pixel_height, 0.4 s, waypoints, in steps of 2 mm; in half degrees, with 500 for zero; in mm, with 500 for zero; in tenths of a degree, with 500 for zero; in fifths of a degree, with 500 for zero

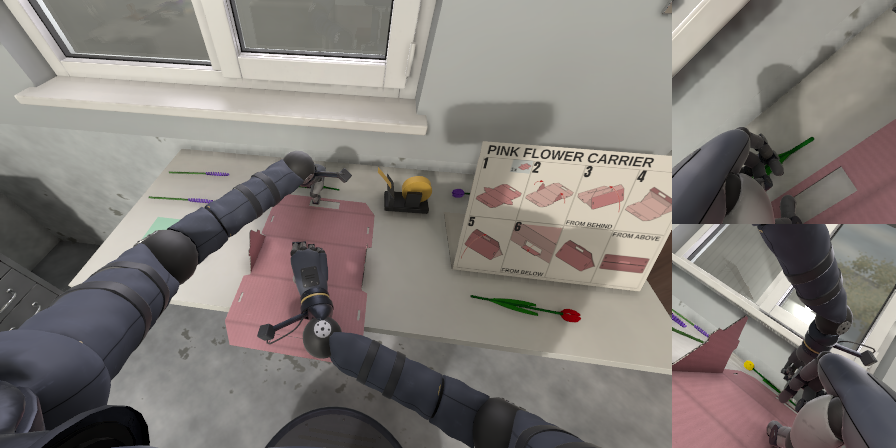R -89 576 383, -18 64 75, -14 -77 62, 11, tips 15 30 124, 15 68 125, 6 44 74, -10 40 66, -22 39 60. L -50 585 603, 1 100 5, -16 5 -99, 12, tips 18 -27 107, 18 -66 107, 6 -43 74, -10 -40 66, -21 -40 60. Base. Head 8 50. Camera 1363, 0 77 64, 100 0 0

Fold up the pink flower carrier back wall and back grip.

R299256392500500500515t500484502i500500500m500500500r500500500l500500500 L320201375500500500499t500500499i500500500m500500499r500500499l500500499 B500500500
